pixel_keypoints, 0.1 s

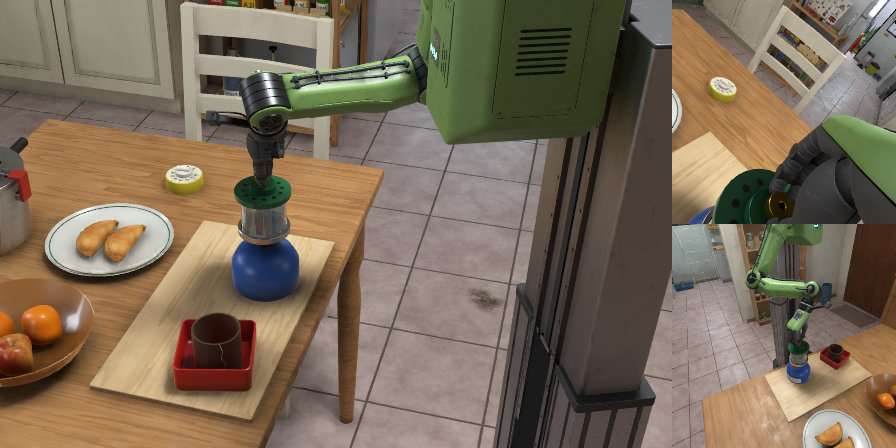R -128 -85 1610, -3 83 56, 1 -56 83, 18, tips 14 30 124, 24 63 125, 5 63 125, -10 42 57. Base. Camera 1086, 1 -83 -56

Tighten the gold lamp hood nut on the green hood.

R429333500424429505427420497t503512497i499492498m500493498r500501499 B500500500
